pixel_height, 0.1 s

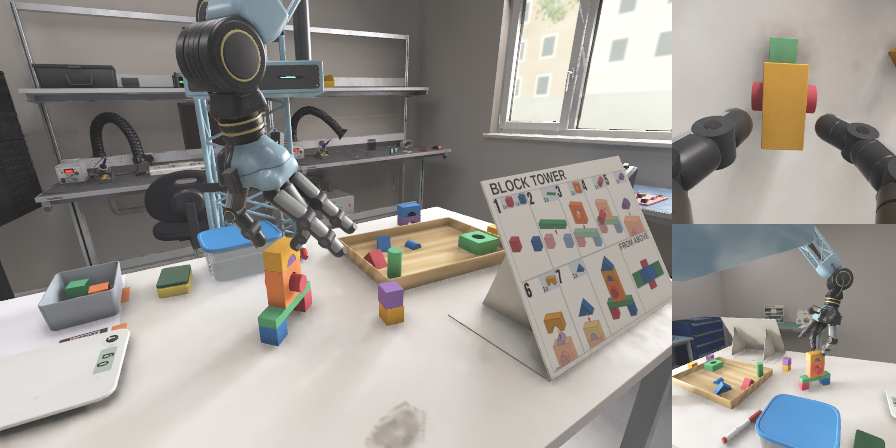R -108 200 526, 11 96 25, 94 -2 -33, 47, tips 0 -36 176, 30 122 159, 0 34 178, -30 122 159. Camera 376, -1 32 95, 100 4 0

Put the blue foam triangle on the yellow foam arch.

R288220196498497501501t500499500i500504497m500500500r500502499
